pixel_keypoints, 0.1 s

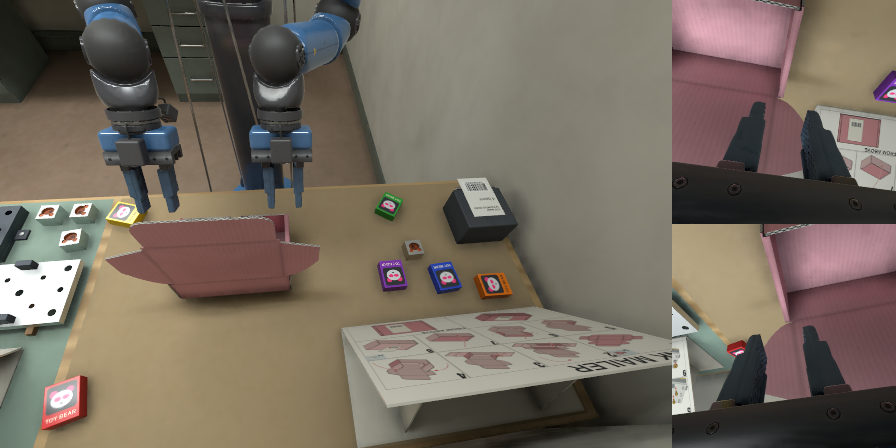R -298 -35 526, -3 88 47, 99 -4 13, 36. L -90 -44 554, -3 88 47, 99 -4 13, 36. Base. Camera 623, 8 -56 -83

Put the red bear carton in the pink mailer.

R310379545 L446378542464475537433476538 B500500500
